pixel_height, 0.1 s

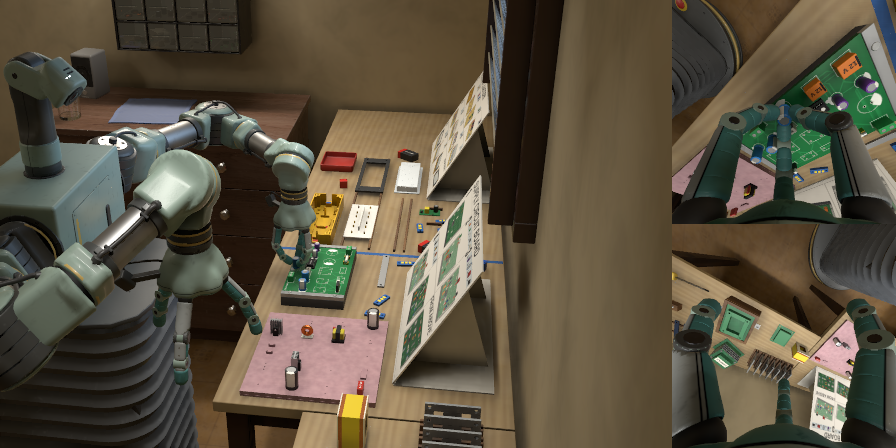R -193 666 954, 0 100 0, 14 0 99, 142, tips 0 -82 147, 71 41 147, -71 41 147. L -96 937 1660, 0 100 1, 34 -1 94, 12, tips 0 15 146, 12 -7 146, -12 -7 147. Base. Camera 984, 0 46 89, 100 0 0

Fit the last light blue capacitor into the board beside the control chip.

R198337318500500500500 L295258045500500500488t500496498i495503497m507504497 B500500500
